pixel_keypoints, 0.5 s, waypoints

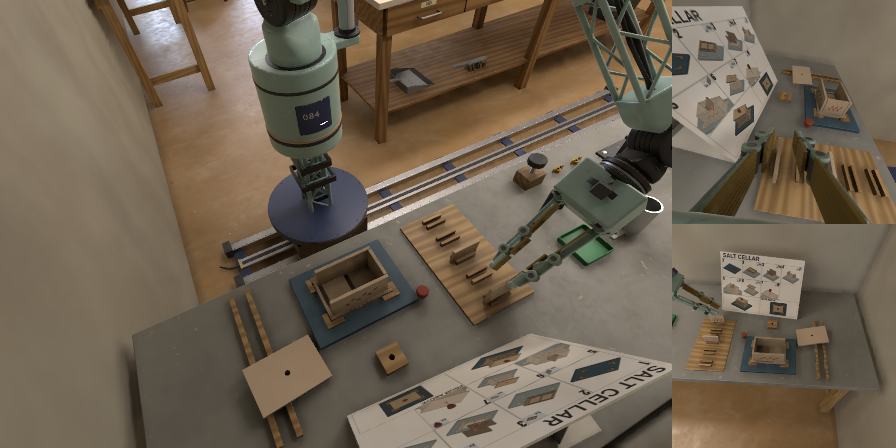R 351 91 720, -64 69 33, -46 -69 56, 36. Camera 1575, -7 -61 -79

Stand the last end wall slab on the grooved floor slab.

R724511508684587506664556508
